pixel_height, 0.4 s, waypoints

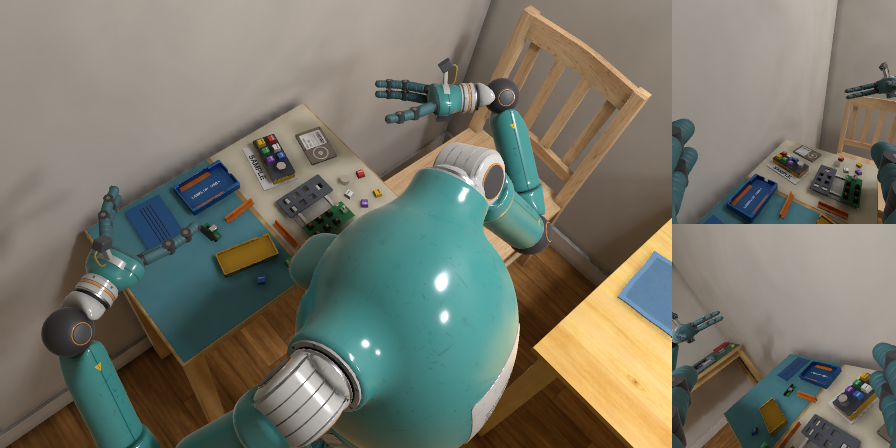R 169 955 850, -99 7 -8, -5 42 90, 126, tips 0 -75 146, 12 74 147, -12 74 147. L -246 912 545, 37 7 93, 93 2 -37, 126, tips 0 75 145, 12 -74 147, -12 -74 147. Base. Camera 1249, 6 86 51, 100 -7 0

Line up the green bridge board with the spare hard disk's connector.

R386102295500500500500 L151213338500500500500 B518467515
